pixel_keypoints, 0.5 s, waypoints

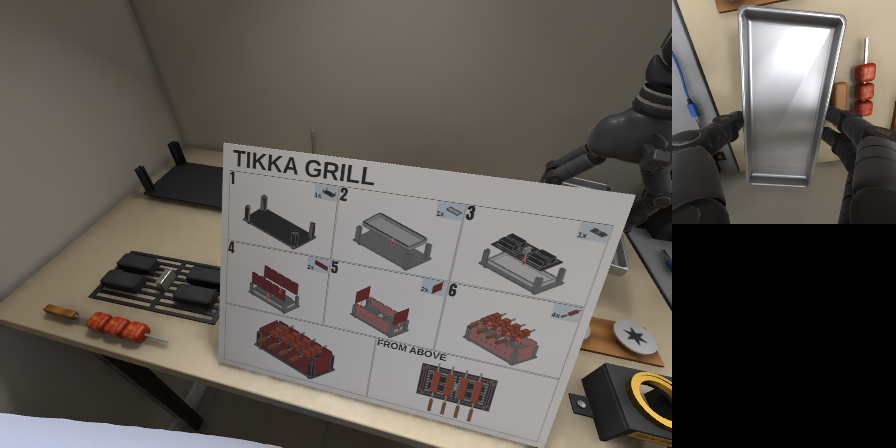R 436 -24 533, 0 73 68, -89 -30 33, 101, tips 0 -62 177, 15 61 178, -15 61 178. Base. Camera 441, -1 -72 -69

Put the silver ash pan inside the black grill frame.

R855248289838395322752371326t500516499i500485500m500488500
